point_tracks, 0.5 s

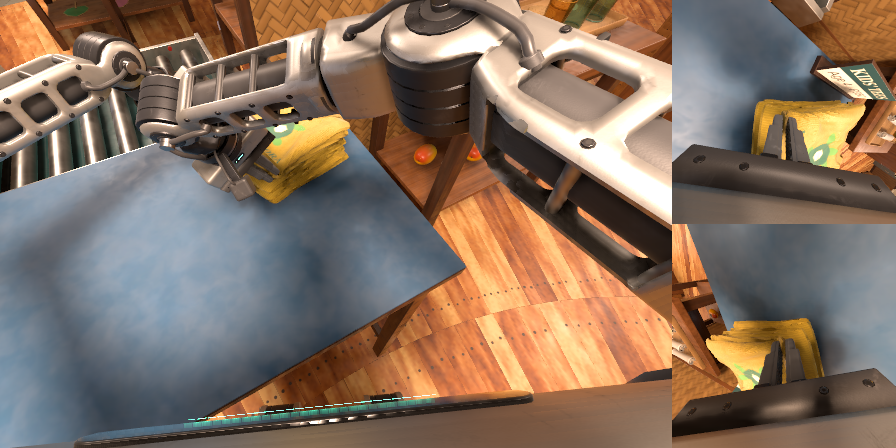R -118 -91 534, 31 16 94, -67 74 10, 7. L -224 -176 587, 31 16 94, 66 -75 -9, 7. Base. Head -5 57. Camera 478, 0 -54 -84
0: (222.4, 143.4, 0.422)
1: (272.5, 165.4, 0.533)
2: (262.7, 176.9, 0.535)
10: (167.2, 98.2, 0.475)
11: (223.0, 126.5, 0.586)
12: (214.4, 137.2, 0.588)
base: (0.000, 0.000, 0.000)
head: (-0.088, 0.996)

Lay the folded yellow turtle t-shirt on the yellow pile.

0: (222.6, 144.0, 0.421)
1: (274.0, 164.0, 0.532)
2: (261.3, 179.1, 0.535)
10: (167.4, 98.4, 0.475)
11: (224.5, 125.1, 0.586)
12: (213.2, 139.0, 0.589)
head: (-0.087, 0.995)
